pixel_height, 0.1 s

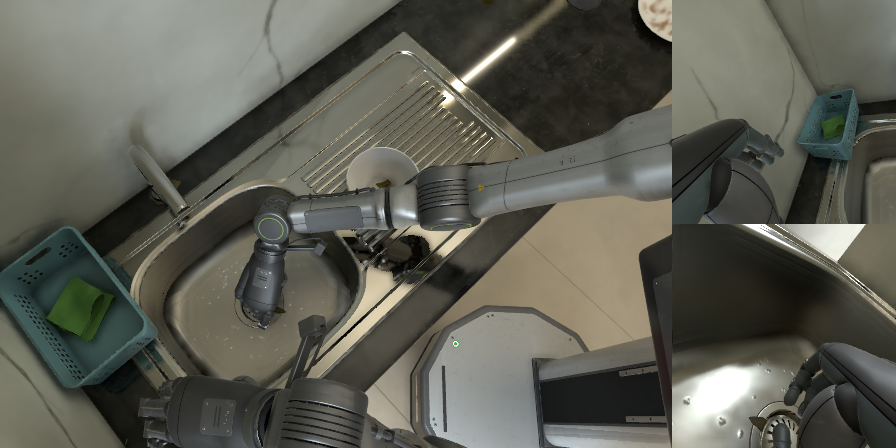R -97 1149 237, 1 100 -3, -31 -3 -95, 12, tips 20 35 128, 21 77 130, 7 52 88, -12 48 79, -25 46 71. L -124 702 21, -9 100 3, 99 9 -5, 114, tips 18 13 147, 25 -124 148, 5 -124 149, -15 -125 145, -33 -123 122. Camera 1201, 3 94 35, 100 -4 0

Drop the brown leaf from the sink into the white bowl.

R275308027500500500499t500500500i500500500m500500500r500500500l500500500 L217399500
